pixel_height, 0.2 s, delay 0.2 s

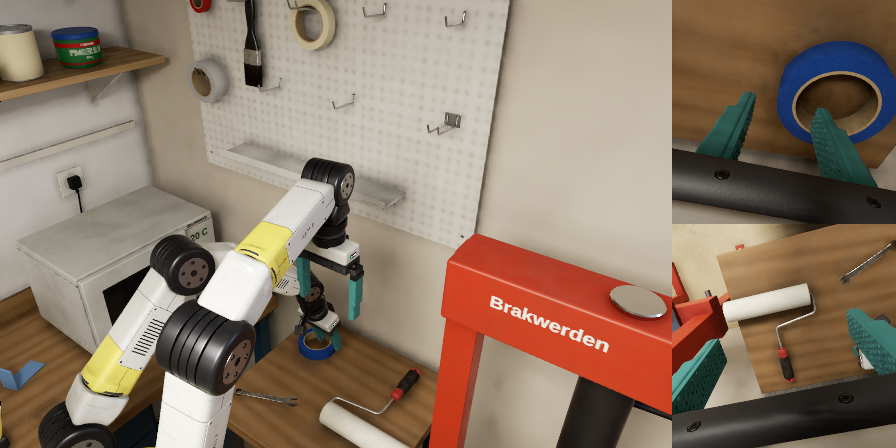R -15 658 824, 0 100 0, -80 0 60, 110. L -20 1046 1130, 22 94 26, -76 0 65, 52. Camera 1100, 0 51 86, 100 0 0

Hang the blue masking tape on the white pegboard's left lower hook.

R328300442500500500500 L328344037
